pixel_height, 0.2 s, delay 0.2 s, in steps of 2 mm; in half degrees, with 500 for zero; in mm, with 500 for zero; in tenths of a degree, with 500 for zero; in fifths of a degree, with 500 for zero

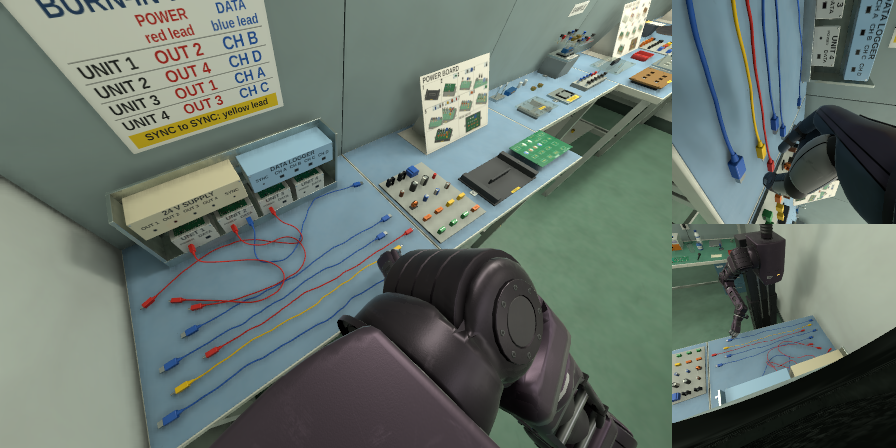R 173 602 284, 59 67 45, -60 -1 80, 16, tips 13 20 104, 13 59 106, 5 36 62, -8 34 56, -18 33 50. Base. Head -45 55. Camera 1525, 0 82 57, 100 0 0

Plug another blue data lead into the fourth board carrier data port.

R400264453500503499500t500500500i500500500m500500500r500500500l500500500 E500500
